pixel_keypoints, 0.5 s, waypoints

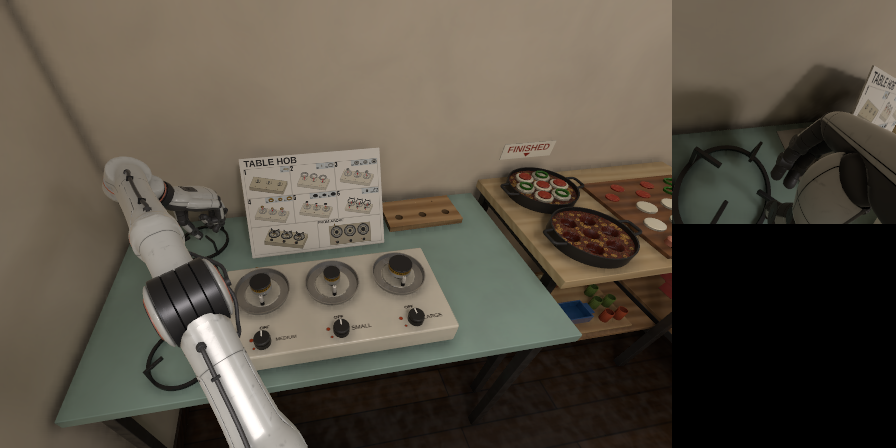R -388 16 982, 1 74 67, 64 -52 57, 26, tips 21 43 176, 34 90 178, 9 90 178, -14 57 94, -30 56 85. Base. Camera 762, 0 -74 -67

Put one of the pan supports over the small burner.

R360473524366523525377513519t500500500i500500500m500500500r500500500l500500500 B500500500
